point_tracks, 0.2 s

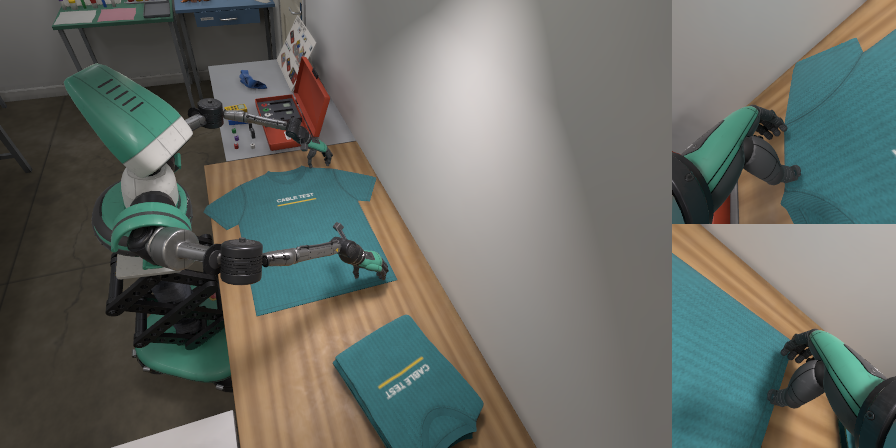R 107 166 1270, -4 67 74, 95 -20 23, 60, tips 15 10 125, 21 84 125, 4 85 125, -12 86 122, -28 87 109. L -75 -265 1646, -4 66 75, -95 20 -23, 60, tips 15 -10 125, 21 -84 125, 4 -84 125, -12 -85 121, -27 -84 111. Base. Camera 1100, 4 -67 -74
0: (370.3, 250.1, 1.181)
1: (355.3, 274.4, 1.260)
2: (377.0, 269.1, 1.279)
3: (0.015, 0.010, 0.125)
4: (0.021, 0.084, 0.125)
5: (0.004, 0.085, 0.125)
6: (-0.012, 0.086, 0.122)
7: (-0.028, 0.087, 0.109)
10: (318.4, 140.8, 1.556)
11: (309.4, 164.6, 1.637)
12: (326.7, 161.7, 1.655)
13: (0.015, -0.010, 0.125)
14: (0.021, -0.084, 0.125)
15: (0.004, -0.084, 0.125)
16: (-0.012, -0.085, 0.121)
17: (-0.027, -0.084, 0.111)
base: (0.000, 0.000, 0.000)

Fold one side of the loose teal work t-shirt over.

0: (369.9, 252.7, 1.191)
1: (355.0, 276.6, 1.270)
2: (376.6, 271.3, 1.289)
3: (0.015, 0.009, 0.125)
5: (0.004, 0.084, 0.125)
6: (-0.012, 0.085, 0.122)
10: (318.4, 143.7, 1.563)
11: (309.6, 167.3, 1.645)
12: (326.9, 164.2, 1.663)
13: (0.015, -0.009, 0.125)
14: (0.021, -0.085, 0.126)
17: (-0.028, -0.087, 0.109)
